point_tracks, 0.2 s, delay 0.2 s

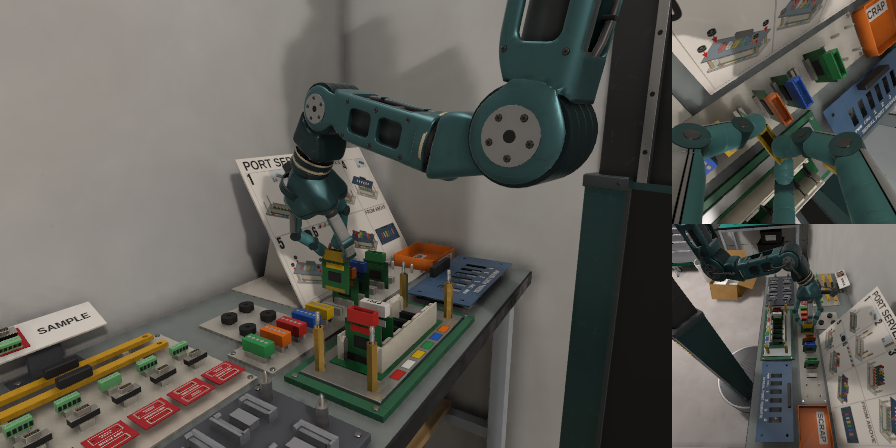R 3 35 727, 31 74 59, 95 -23 -21, 23, tips 0 -27 152, -2 -1 140, -26 15 152. Base. Camera 320, -3 -98 -22
0: (312.1, 187.2, 0.657)
1: (324.6, 246.7, 0.732)
2: (349.0, 241.0, 0.723)
3: (0.000, -0.027, 0.152)
4: (-0.002, -0.001, 0.140)
5: (-0.026, 0.015, 0.152)
base: (0.000, 0.000, 0.000)

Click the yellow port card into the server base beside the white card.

0: (330.5, 173.0, 0.595)
1: (348.1, 237.4, 0.670)
2: (365.7, 233.0, 0.664)
3: (0.000, 0.000, 0.139)
4: (-0.002, -0.001, 0.138)
5: (0.008, -0.004, 0.132)
